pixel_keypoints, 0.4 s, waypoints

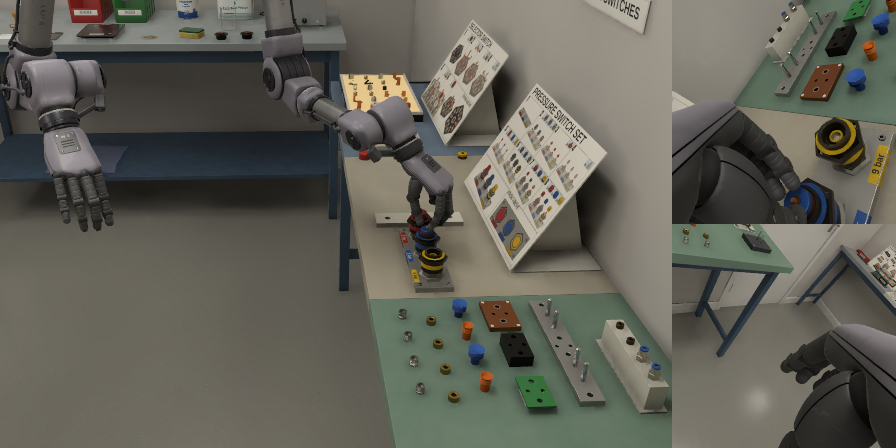R -421 -29 1208, -1 87 49, 55 41 -73, 96, tips 15 -12 123, 26 105 124, 5 106 125, -16 106 122, -40 102 103. L 186 -5 1426, -1 87 48, -84 -27 47, 12, tips 15 -32 124, 21 -59 126, 5 -59 125, -11 -40 66, -27 -38 59. Base. Camera 781, 1 -87 -49

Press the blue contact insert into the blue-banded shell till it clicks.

R246377500247454500267494500t500500500i500500500m500500500r500500500l500500500 L594414500586492498593497502t500494501i499508500m500508500r500500500l500500500 B500500500
